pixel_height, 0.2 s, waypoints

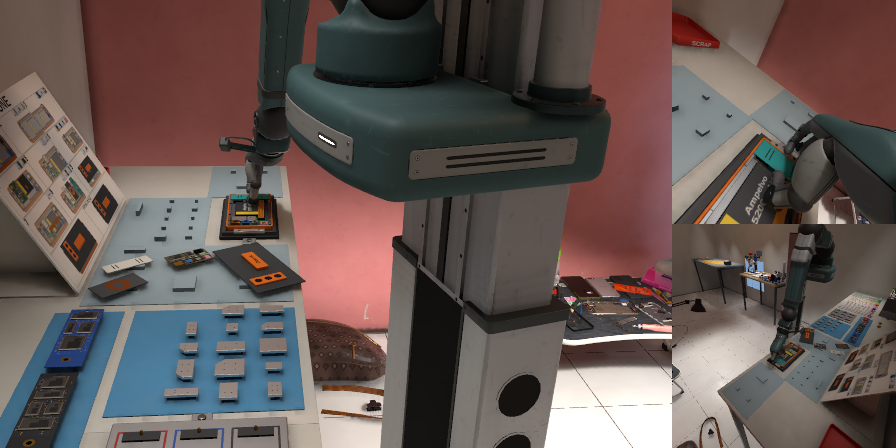R -160 511 1375, -15 99 2, -13 -4 99, 17, tips 17 24 107, 18 67 108, 6 45 64. Base. Camera 527, 1 38 93, 100 -3 0

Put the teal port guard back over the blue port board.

R249198016500500500503t500499500i500504501m500500500 B500500500
